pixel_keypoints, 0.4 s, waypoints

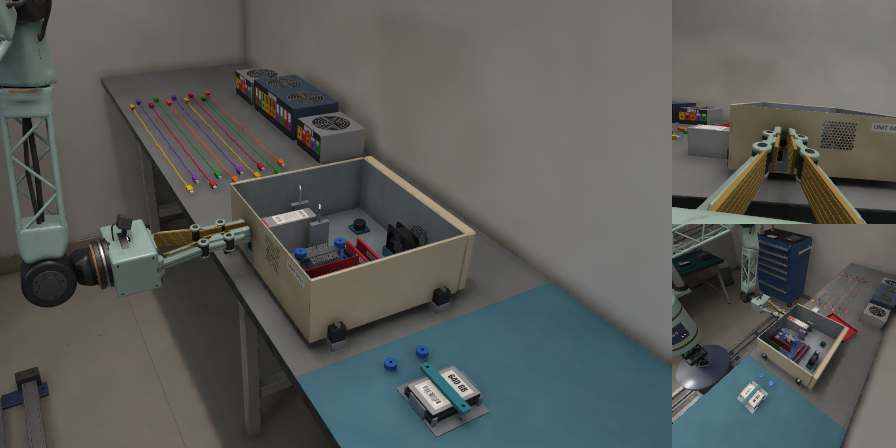R -197 18 1127, 87 -21 44, 48 52 -71, 12. Base. Camera 1512, 5 -85 -52

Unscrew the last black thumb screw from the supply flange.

R339532505397511504400510506 B500500500
